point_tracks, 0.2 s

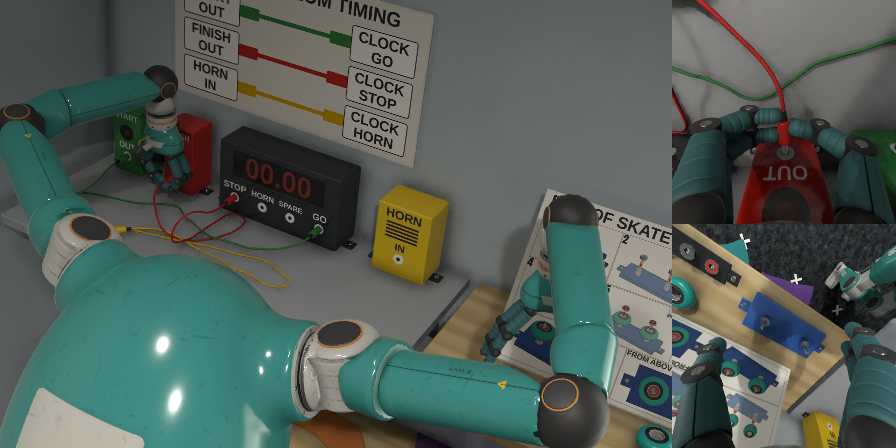R 301 193 1465, -9 85 52, -99 -3 -13, 126, tips 0 -75 146, 12 74 147, -12 74 147. L -351 -78 2018, -4 82 57, -82 -36 45, 6, tips 0 12 128, 12 -10 129, -12 -11 130. Base. Camera 1051, 8 -85 -52
0: (552.3, 286.6, 1.402)
1: (582.4, 352.3, 1.474)
2: (488.3, 351.0, 1.456)
3: (0.000, -0.075, 0.146)
4: (0.012, 0.074, 0.147)
5: (-0.012, 0.074, 0.147)
10: (161.9, 134.4, 1.950)
11: (160.6, 182.9, 2.024)
12: (169.8, 187.1, 2.012)
13: (0.000, 0.012, 0.128)
14: (0.012, -0.010, 0.129)
15: (-0.012, -0.011, 0.130)
base: (0.000, 0.000, 0.000)

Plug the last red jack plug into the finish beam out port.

0: (552.5, 286.6, 1.403)
1: (582.5, 352.3, 1.475)
2: (488.5, 350.9, 1.456)
10: (163.7, 133.7, 1.953)
11: (163.5, 182.5, 2.026)
12: (170.7, 185.8, 2.017)
13: (0.000, -0.004, 0.118)
14: (0.012, 0.002, 0.123)
15: (-0.012, 0.004, 0.121)
